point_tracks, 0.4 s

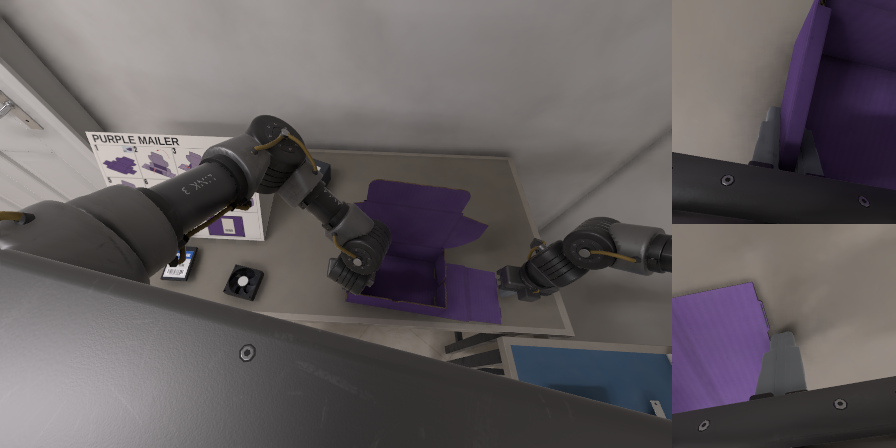R 450 181 745, 0 49 87, 99 14 -8, 0. L 42 128 768, 5 16 99, 99 14 -7, 9. Base. Camera 1551, 0 -51 -86
0: (531.6, 276.5, 0.640)
1: (500.2, 290.3, 0.745)
2: (508.0, 291.5, 0.744)
10: (350.4, 270.1, 0.650)
11: (355.5, 270.5, 0.767)
12: (345.1, 268.8, 0.769)
base: (0.000, 0.000, 0.000)

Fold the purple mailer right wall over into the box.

0: (527.9, 277.3, 0.645)
1: (497.3, 291.0, 0.751)
2: (505.0, 292.2, 0.749)
10: (350.1, 272.3, 0.657)
11: (353.5, 270.3, 0.776)
12: (346.3, 269.2, 0.777)
